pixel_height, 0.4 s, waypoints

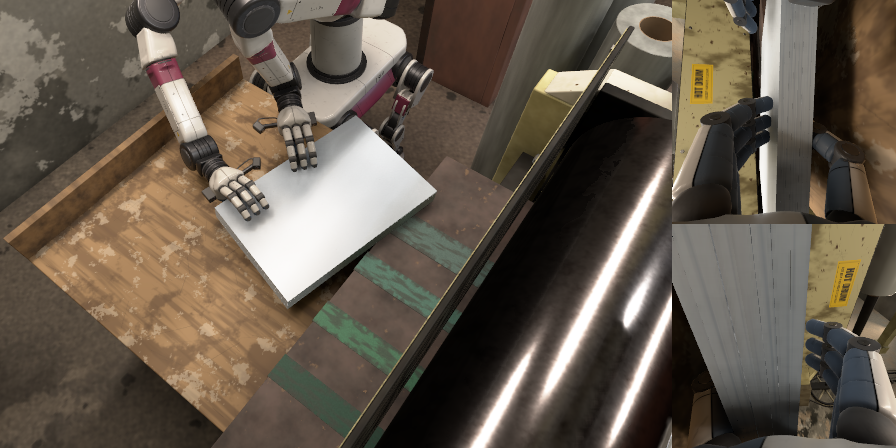R -178 919 564, 64 0 -77, 0 -100 0, 51, tips 0 -36 145, 23 33 147, 0 33 147, -23 33 147. L -80 915 698, 22 25 -94, -5 97 24, 28, tips 0 24 145, 23 -20 146, 0 -21 146, -23 -22 146. Camera 932, 0 86 51, 100 1 0

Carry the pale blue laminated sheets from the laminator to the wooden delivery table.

R255215015500500500493t500500500i500492500m500492500r500492500 L300162020501500501485t500474489i500507498m500508497r500510497
